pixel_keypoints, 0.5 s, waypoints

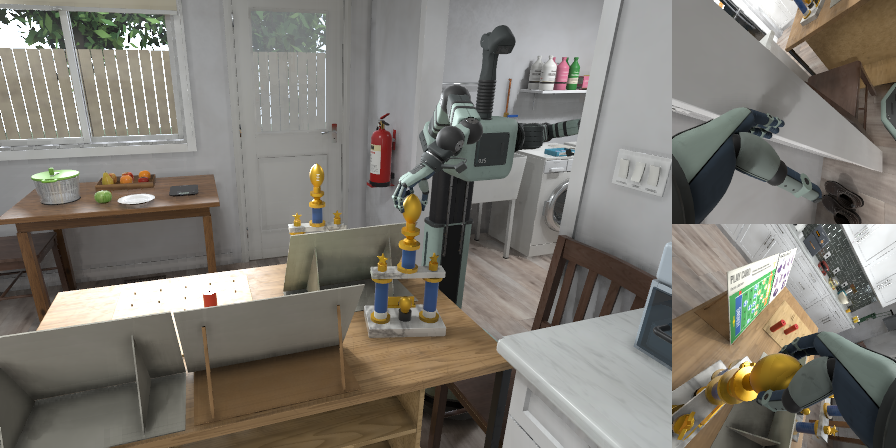R 200 -44 1157, -1 93 36, -98 5 -18, 44, tips 13 9 105, 20 65 106, 5 65 105, -9 36 47. L 997 -141 1737, 0 94 34, 37 -32 87, 81, tips 13 10 103, 18 -89 104, 3 -90 105, -11 -90 102. Base. Camera 1507, 1 -94 -34

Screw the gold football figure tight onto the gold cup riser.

R577407499586471503561475495t500499500i500501500m500501500r500499500 L752402500 B500500500
